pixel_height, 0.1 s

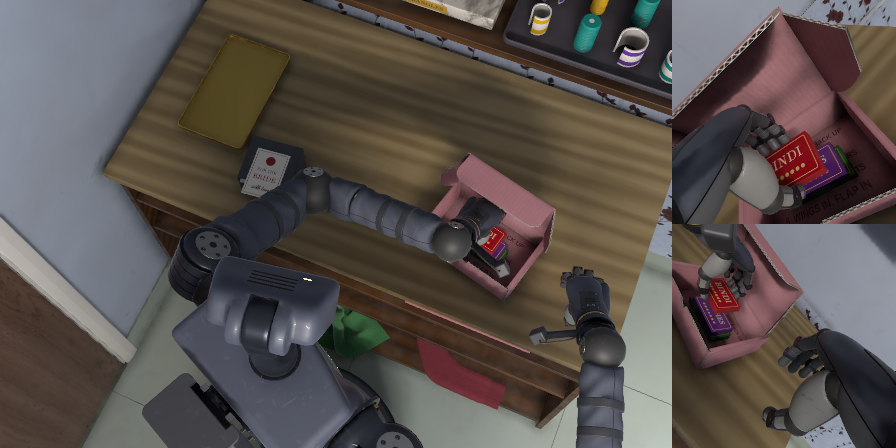R 377 1573 488, 1 99 17, 6 -17 98, 52, tips 15 13 124, 21 80 125, 4 81 125, -12 81 121, -28 83 109. L 240 1641 661, 7 99 9, -61 12 -78, 50, tips 15 -12 124, 21 -77 125, 4 -77 125, -13 -77 121, -28 -73 109. Base. Camera 1749, -4 92 38, 100 4 0

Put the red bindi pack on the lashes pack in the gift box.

R567300177500500500501t500500500i500501500m500500500r500500500l500500499 L485234076496500502486t500487498i500506500m500503500r500502500l500500500 B500500500
